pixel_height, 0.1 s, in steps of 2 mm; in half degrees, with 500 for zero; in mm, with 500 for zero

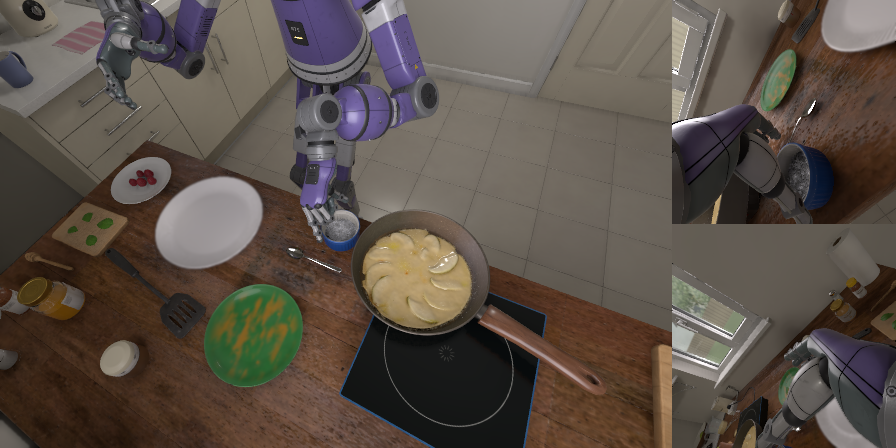R -393 313 553, 81 11 -58, -59 26 -76, 96, tips 15 -12 123, 21 106 124, 4 106 125, -13 107 122. L -61 583 381, 37 91 -21, 50 0 87, 71, tips 15 12 123, 15 -104 124, 6 -44 74, -10 -40 66. Camera 1508, -8 85 53, 100 9 0

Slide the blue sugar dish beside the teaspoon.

R141071598 L335224453500500500499t500500501i500498500m500500501r500500500
